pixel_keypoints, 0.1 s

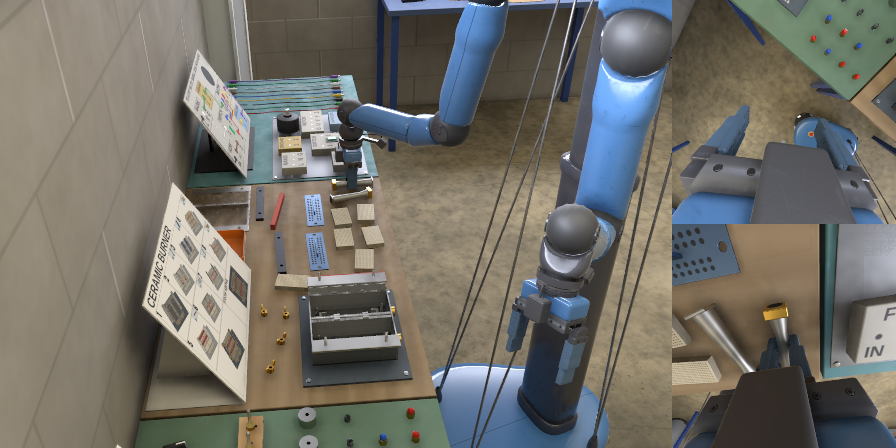R 45 -121 1980, 2 83 56, -11 -55 83, 17. L 325 216 1083, -13 94 32, -54 -34 77, 94. Base. Camera 1841, -2 -83 -56

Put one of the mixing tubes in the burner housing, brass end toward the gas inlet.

R514380499515438503514433495 B500500500
